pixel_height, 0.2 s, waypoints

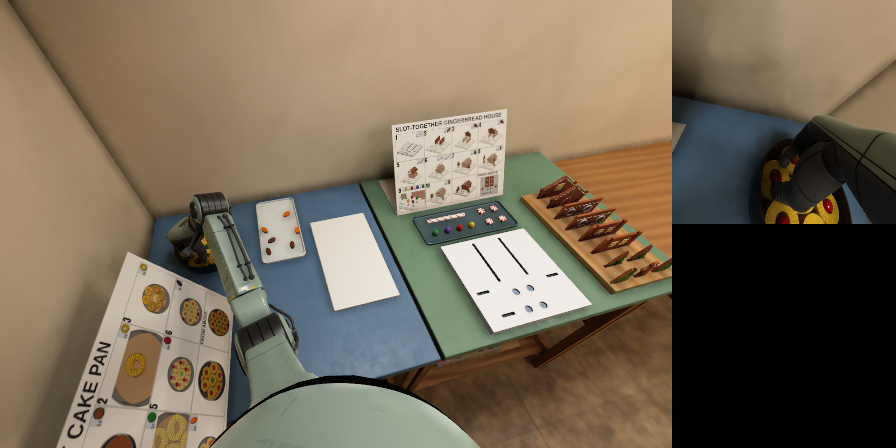R -413 729 526, 0 100 0, -93 0 38, 13, tips 19 35 149, 21 80 150, 9 54 76, -14 52 67. Base. Camera 766, 0 74 67, 100 0 0

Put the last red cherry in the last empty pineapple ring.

R195252053500502500499t500500500i500498500m500499505r500499504 B500500500
